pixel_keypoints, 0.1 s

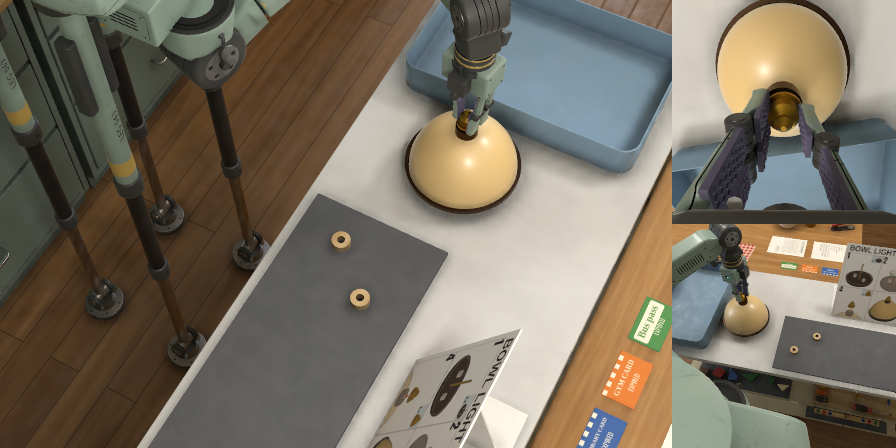R 213 -178 1809, 3 51 86, -77 -54 35, 24. Camera 2452, -4 -52 -86

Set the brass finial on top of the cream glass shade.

R635264499633341501627327498
